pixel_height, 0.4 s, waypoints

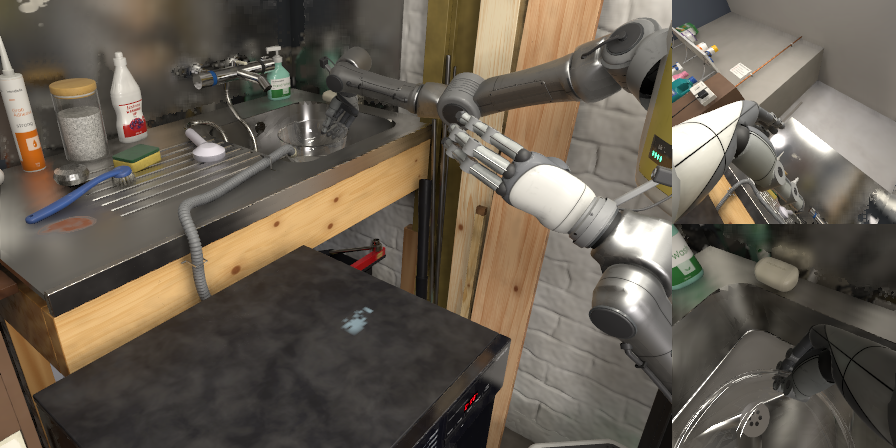R -28 535 1585, -55 83 -9, 46 39 80, 0, tips 17 41 134, 25 54 135, 7 58 135, -11 60 132. L 205 248 700, -37 -17 91, 81 42 41, 104, tips 9 10 133, 25 -112 135, 7 -113 135, -11 -113 131. Camera 628, 0 47 88, 100 0 0

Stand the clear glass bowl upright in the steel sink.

R323140067499500501500t505540479i493473485m499492496r500492497 L493137380500500500500
